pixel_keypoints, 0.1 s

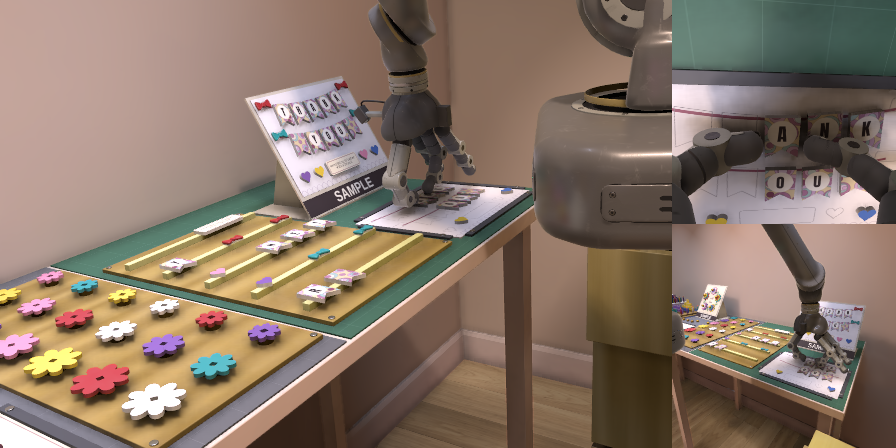R 138 -45 1150, 14 92 37, 57 -38 72, 31, tips 0 -29 158, 30 120 161, 0 26 160, -30 121 160. Camera 321, -9 -95 -30

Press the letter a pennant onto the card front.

R580345506580458510594442506t500501500i500503497m500500500r500503498
